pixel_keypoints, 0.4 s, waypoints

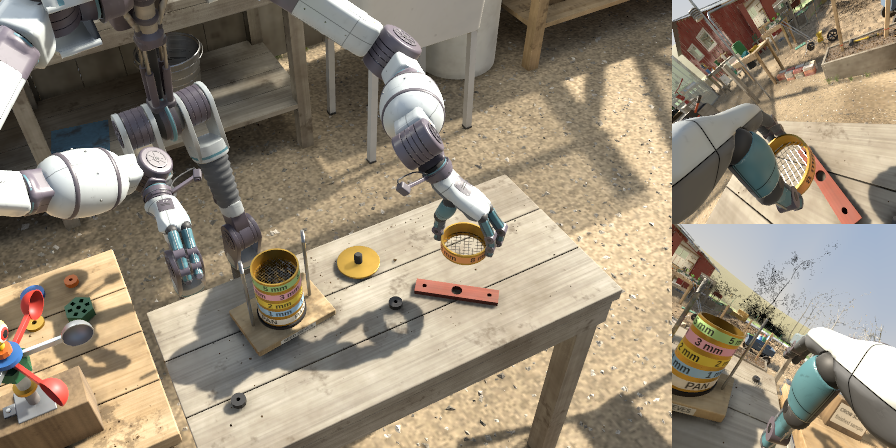R -314 95 1557, 25 95 15, 24 9 -97, 119, tips 21 -14 151, 33 130 154, 9 130 155. L 280 34 1576, 7 71 70, -92 -22 31, 95, tips 21 -2 154, 34 -116 155, 9 -117 154. Base. Camera 2088, -5 -70 -71

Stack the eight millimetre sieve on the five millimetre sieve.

R339485500t500500501i501500500m500500500 L570447452548497458590523452t501461498i499519501m500521498 B500500500
